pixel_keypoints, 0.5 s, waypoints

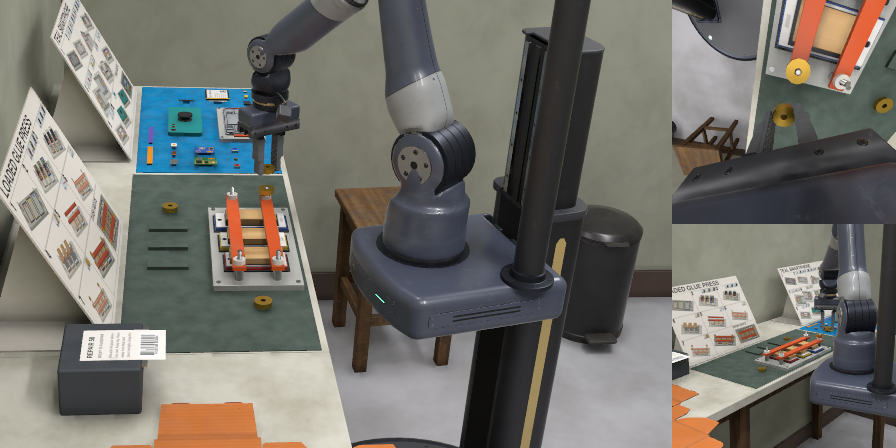R -131 -111 2062, -6 90 44, -79 23 -57, 28. Base. Camera 900, 7 -90 -44

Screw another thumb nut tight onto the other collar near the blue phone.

R424309487424393489422405486 B500500500
